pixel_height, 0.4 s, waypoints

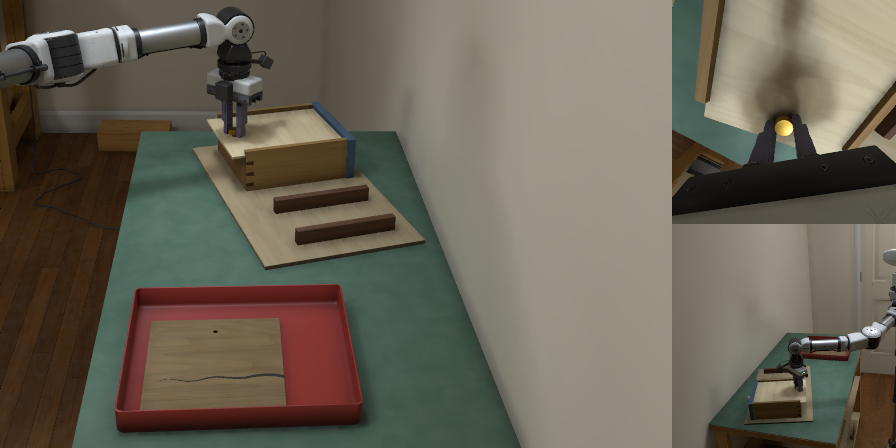R -184 763 1798, -1 100 0, 84 1 -54, 23. Base. Camera 865, 2 48 88, 100 -4 0

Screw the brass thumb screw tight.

R234128102500499500567
